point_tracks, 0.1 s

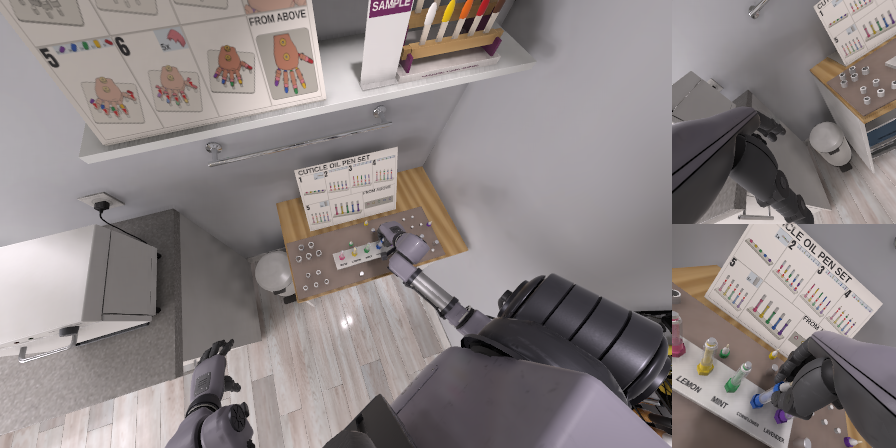R 186 64 887, -1 41 91, -28 -88 39, 10, tips 15 34 124, 21 58 125, 5 60 125, -12 43 56, -28 40 51. L -290 395 625, 0 40 92, 41 84 -36, 96, tips 15 12 123, 26 -105 124, 5 -106 125, -16 -106 122, -40 -102 103. Base. Camera 960, 0 -40 -92
0: (388.8, 227.2, 0.778)
1: (383.4, 242.5, 0.881)
2: (380.6, 235.7, 0.893)
3: (0.015, 0.034, 0.124)
4: (0.021, 0.058, 0.125)
5: (0.005, 0.060, 0.125)
6: (-0.012, 0.043, 0.056)
7: (-0.028, 0.040, 0.051)
10: (208.8, 373.8, 0.515)
11: (236.2, 387.3, 0.604)
12: (226.3, 342.9, 0.646)
13: (0.015, 0.012, 0.123)
14: (0.026, -0.105, 0.124)
15: (0.005, -0.106, 0.125)
16: (-0.016, -0.106, 0.122)
17: (-0.040, -0.102, 0.103)
base: (0.000, 0.000, 0.000)

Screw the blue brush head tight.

0: (388.4, 227.3, 0.779)
1: (381.3, 241.1, 0.885)
2: (382.2, 236.5, 0.893)
3: (0.017, 0.049, 0.119)
4: (0.020, 0.050, 0.123)
5: (0.005, 0.053, 0.122)
7: (-0.027, 0.039, 0.051)
10: (208.8, 373.6, 0.515)
11: (236.2, 387.2, 0.604)
12: (226.3, 342.8, 0.647)
